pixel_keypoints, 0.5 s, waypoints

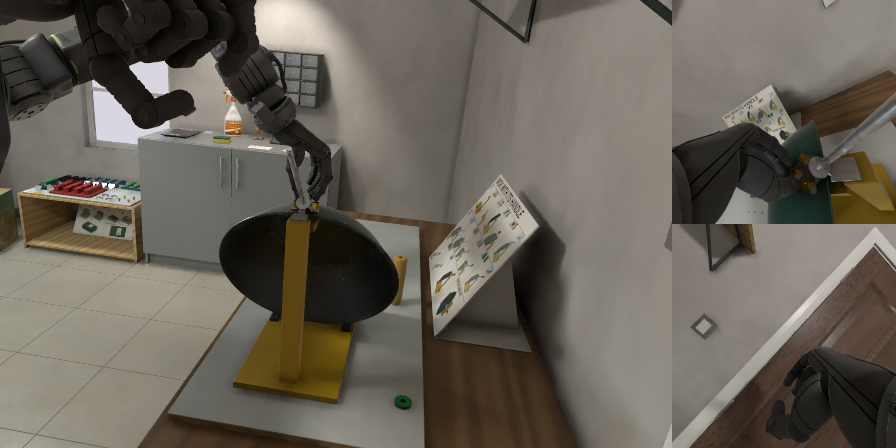R -63 -65 257, 57 80 18, 81 -51 -30, 11, tips 14 23 91, 14 56 92, 5 36 62, -8 34 55, -17 33 50. L -45 -49 787, -8 94 33, -94 4 -35, 12, tips 12 -27 105, 18 -52 105, 3 -51 105, -11 -52 102, -23 -54 91. Base. Camera 538, 8 -94 -33

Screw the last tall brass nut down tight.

R223081503353339505403280500t500500500i501499500m500500500r500500500l500500499 L475343503459457501481456504t501501500i500499501m500500500r500501500l500500500 B500500500
